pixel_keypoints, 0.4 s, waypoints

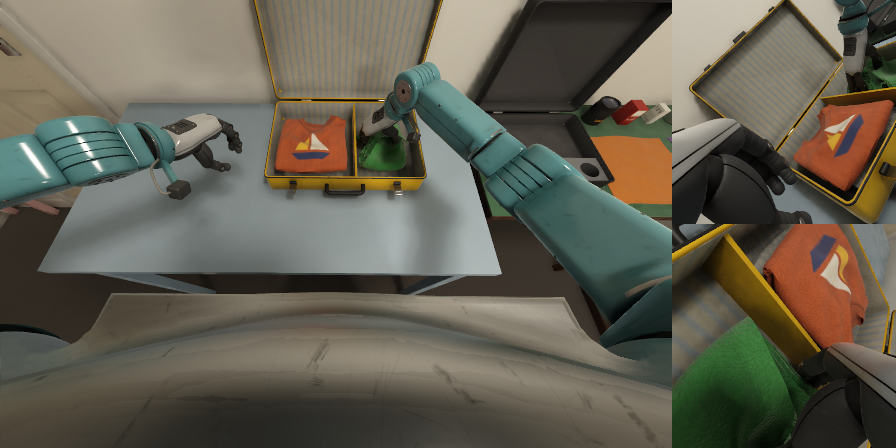R 138 -246 668, 38 14 91, -91 -10 39, 54, tips 15 12 124, 21 82 126, 4 81 125. L -225 -143 475, 10 17 98, -39 91 -12, 28, tips 15 -25 124, 21 -68 125, 4 -69 125. Base. Head 1 66. Camera 554, 0 -41 -91

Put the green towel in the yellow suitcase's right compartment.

R552299325561354382530347357t500499500i500500500m500500500 L352346500390411501399385499t500500500i500500500 B500500500
